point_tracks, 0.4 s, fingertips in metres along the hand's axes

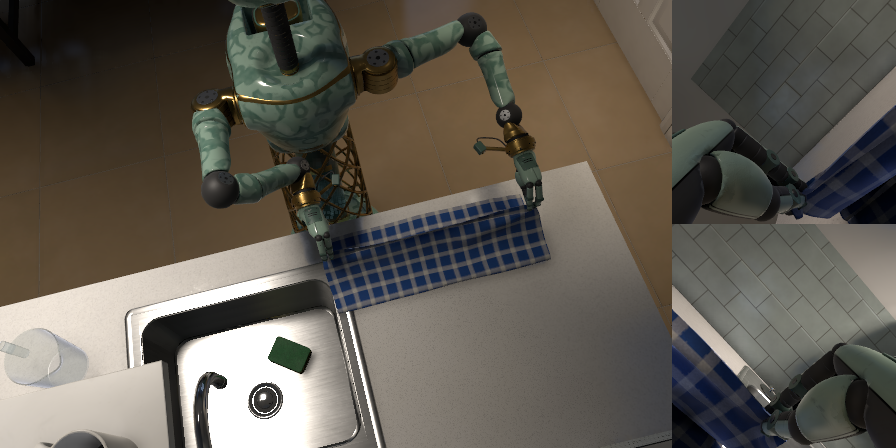R -16 68 1259, 24 83 50, 15 48 -87, 0, tips 12 34 105, 18 41 105, 3 40 106. L 430 -42 1253, 26 83 50, -17 -47 87, 0, tips 13 -36 105, 18 -42 105, 4 -36 104. Camera 2182, -11 -41 -91
0: (313.6, 208.0, 1.200)
1: (326.9, 251.6, 1.268)
2: (328.2, 256.3, 1.251)
3 thumb: (0.012, 0.034, 0.105)
4 index: (0.018, 0.041, 0.105)
5 middle: (0.003, 0.040, 0.106)
10: (525.2, 155.4, 1.193)
11: (528.1, 201.8, 1.262)
12: (532.4, 205.8, 1.244)
13 thumb: (0.013, -0.036, 0.105)
14 index: (0.018, -0.042, 0.105)
15 middle: (0.004, -0.036, 0.104)

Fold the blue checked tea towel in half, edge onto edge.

0: (312.2, 198.4, 1.237)
1: (324.8, 238.8, 1.313)
2: (326.1, 243.7, 1.296)
3 thumb: (0.016, 0.067, 0.088)
4 index: (0.015, 0.021, 0.094)
5 middle: (0.005, 0.028, 0.099)
10: (517.6, 147.4, 1.231)
11: (518.7, 190.8, 1.307)
12: (522.6, 195.1, 1.290)
13 thumb: (0.016, -0.066, 0.088)
14 index: (0.015, -0.022, 0.095)
15 middle: (0.005, -0.028, 0.099)
